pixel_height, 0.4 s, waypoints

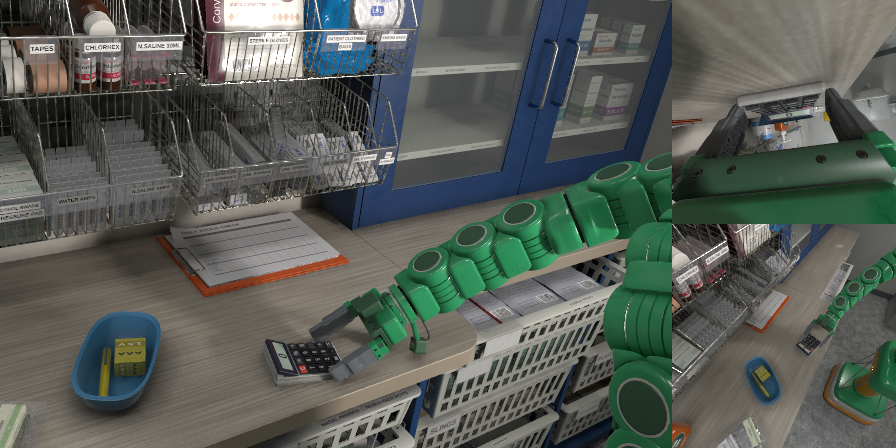R 70 692 921, -78 57 -27, 33 0 -94, 94. Camera 715, 5 45 89, 99 -12 0

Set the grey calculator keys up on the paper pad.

R327352022500500500500
